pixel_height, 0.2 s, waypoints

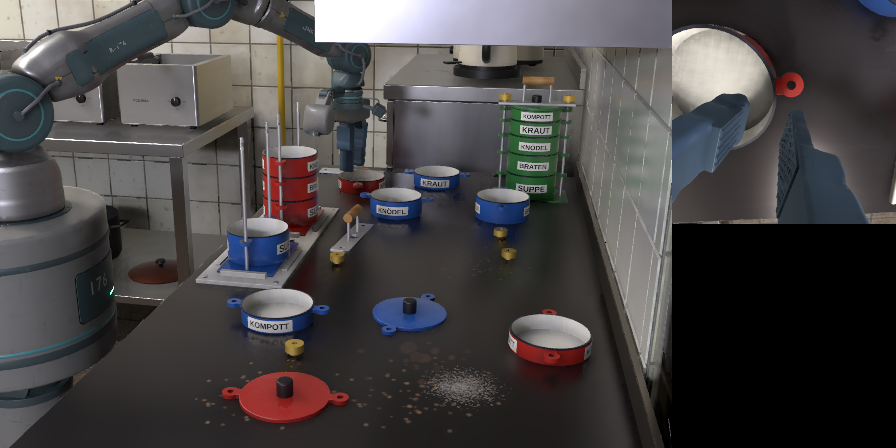R 26 435 1729, 0 100 0, -55 0 -84, 27. Base. Camera 505, 0 32 95, 100 0 0

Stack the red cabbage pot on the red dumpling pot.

R347166066500501500500 B500500500
